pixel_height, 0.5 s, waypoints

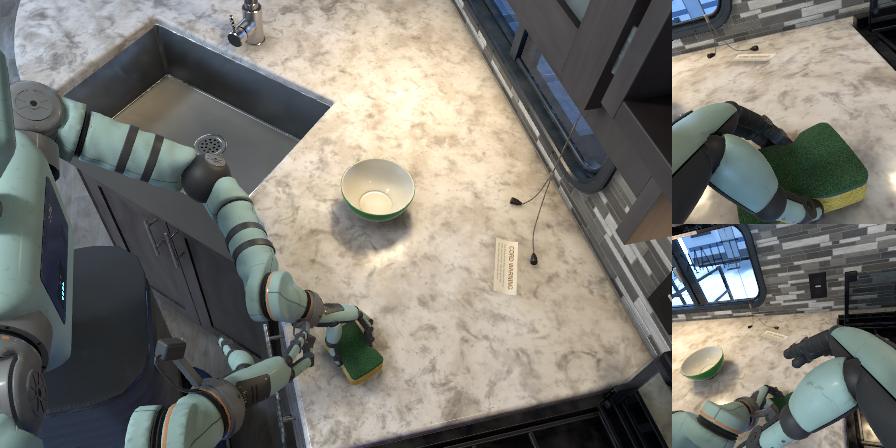R -73 701 328, -12 58 81, 99 9 9, 81, tips 13 -10 103, 18 89 104, 3 90 105. L 57 988 450, 31 86 -41, -80 0 -60, 48, tips 12 -4 105, 18 -64 106, 4 -66 105. Camera 1010, 2 81 59, 100 -2 0

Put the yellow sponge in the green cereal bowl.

R263340309500500500500 L350328022500501501484t500495500i500503500m500502500
